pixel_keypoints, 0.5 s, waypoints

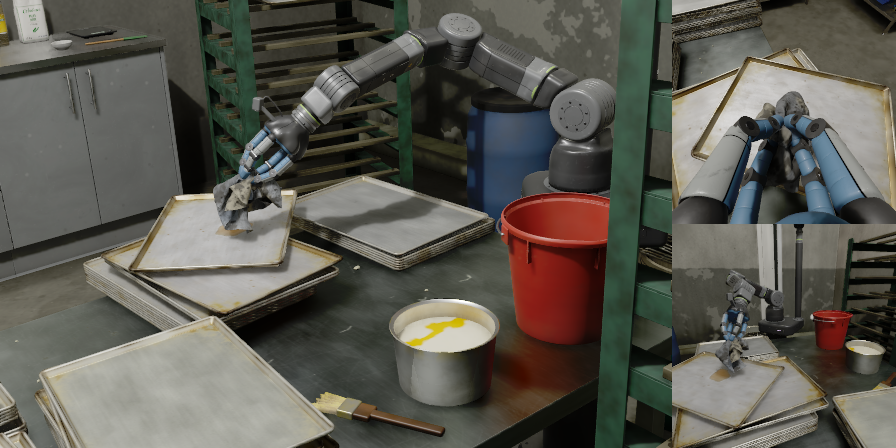R -180 -103 1789, -72 69 7, 28 20 94, 4, tips 0 -10 148, 9 0 148, 1 10 148, -11 -1 148. Camera 777, -6 -93 -37

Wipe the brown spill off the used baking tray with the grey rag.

R448421524405478525409480522t500535471i453501453m499453455r548501454
